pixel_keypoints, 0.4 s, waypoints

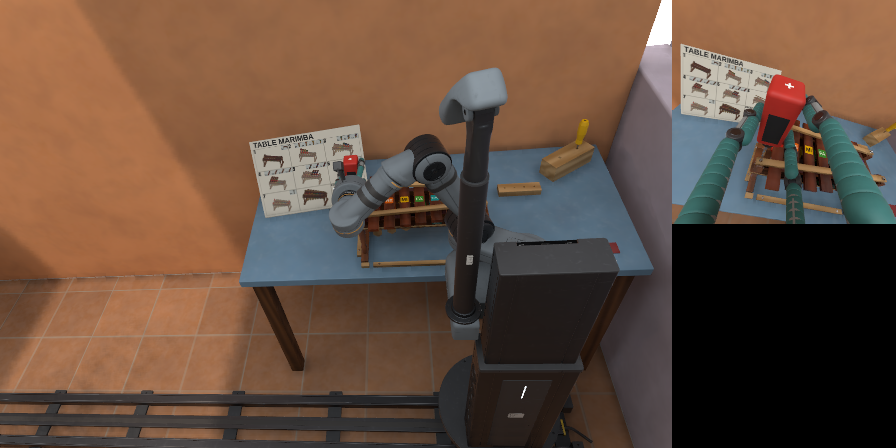R 59 -153 1415, 11 -47 87, 39 -79 -48, 59. Base. Camera 1329, -15 -67 -73

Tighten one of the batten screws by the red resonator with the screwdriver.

R516447501514437499524408502
